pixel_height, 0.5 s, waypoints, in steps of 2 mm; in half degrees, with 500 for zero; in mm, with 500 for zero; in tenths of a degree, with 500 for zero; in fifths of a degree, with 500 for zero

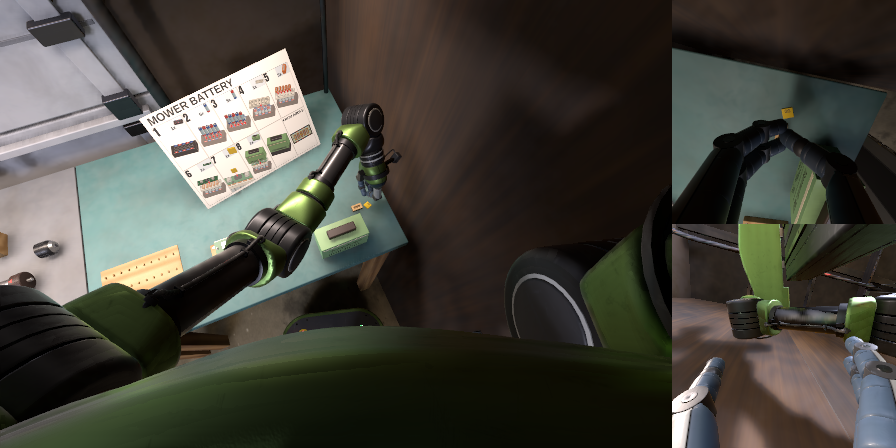R 228 526 -60, 4 -99 -13, 9 13 -99, 126, tips 0 -75 146, 12 74 147, -12 74 147. L 93 781 411, 0 100 0, 47 0 -88, 0, tips 0 4 144, 12 -5 146, -12 -4 146. Base. Head -7 68. Camera 1724, 0 93 37, 100 0 0

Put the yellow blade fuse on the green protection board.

R473384579t500500500i500500500m500500500 L366197452500500500501t500499500i500500499m500502499 B500500500 E500500
